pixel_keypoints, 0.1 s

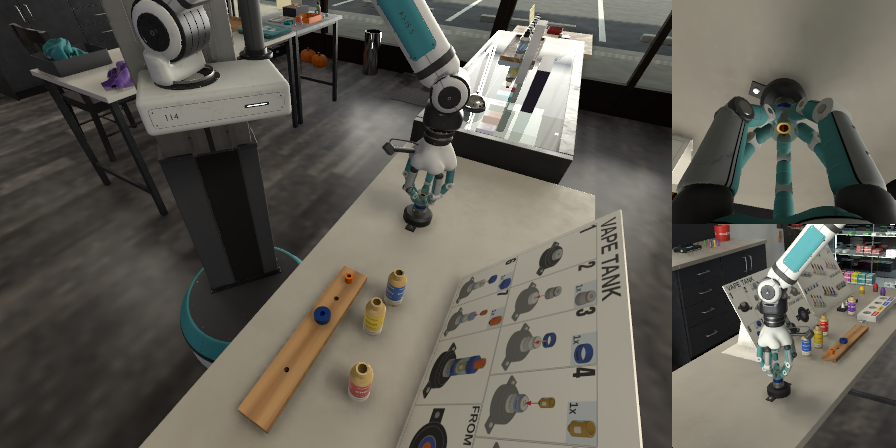R 210 -70 777, -2 73 69, 88 -31 35, 25, tips 0 -20 146, 20 -6 146, 13 17 146, -12 17 146, -19 -6 145. Camera 1434, 1 -73 -69

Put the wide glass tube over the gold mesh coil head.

R595392501580460504589454498t500508496i491504496m493491495r508491494l509503495
